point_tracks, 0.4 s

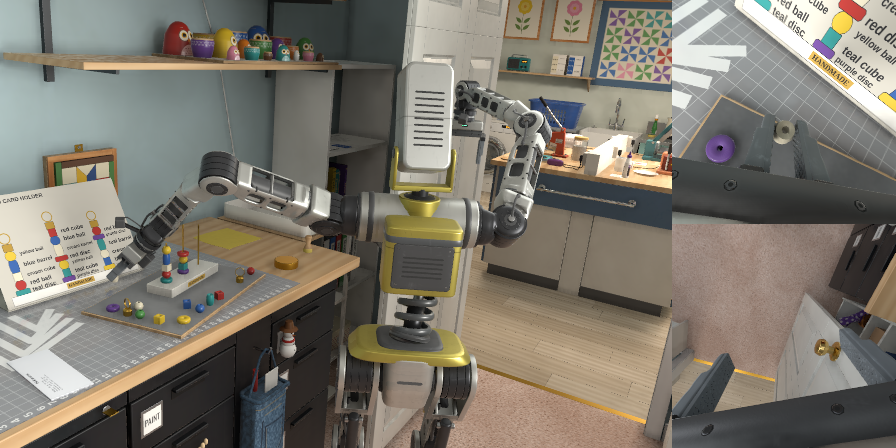R 384 -204 1913, -7 96 29, -100 -7 -1, 110. L -592 134 1636, -72 65 25, 8 -28 96, 20. Base. Camera 719, 7 -96 -29
0: (462.9, 119.2, 1.878)
1: (478.7, 159.2, 1.913)
2: (437.2, 156.2, 1.912)
10: (142.0, 244.1, 1.606)
11: (116.6, 270.3, 1.655)
12: (110.2, 275.6, 1.617)
base: (0.000, 0.000, 0.000)

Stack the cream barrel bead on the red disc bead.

0: (462.9, 119.2, 1.879)
1: (478.6, 159.3, 1.914)
2: (437.2, 156.3, 1.913)
10: (169.9, 215.8, 1.644)
11: (144.8, 242.4, 1.693)
12: (141.2, 244.5, 1.674)
